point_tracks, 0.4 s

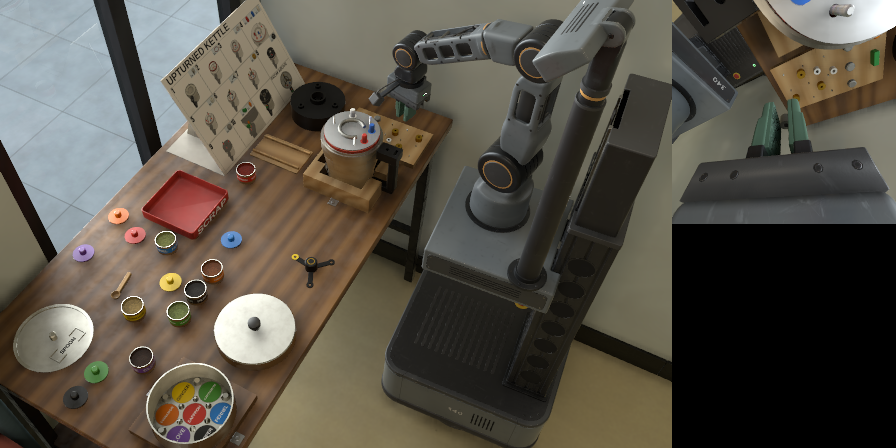R 174 -278 1794, 0 62 79, -73 -54 42, 12. Base. Camera 1420, 0 -62 -78
0: (409.3, 72.9, 1.700)
1: (410.2, 113.8, 1.787)
2: (400.2, 107.6, 1.801)
base: (0.000, 0.000, 0.000)

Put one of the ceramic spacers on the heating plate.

0: (387.5, 66.7, 1.628)
1: (388.5, 108.1, 1.719)
2: (380.7, 105.3, 1.725)
